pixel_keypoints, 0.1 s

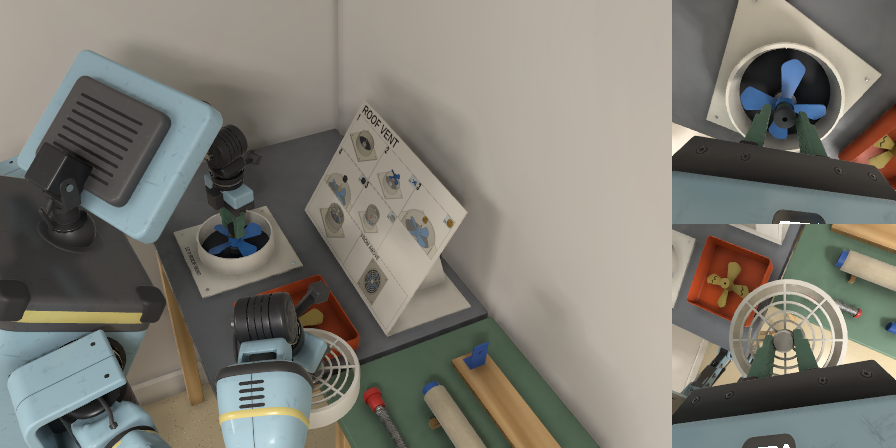R -49 218 1182, 22 43 88, 87 32 -37, 27. L -220 6 1608, 0 76 65, 66 49 -57, 36. Base. Camera 1118, -1 -76 -65

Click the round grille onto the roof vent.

R447670500459697498478711501 L392437500409508505386499495 B500500500
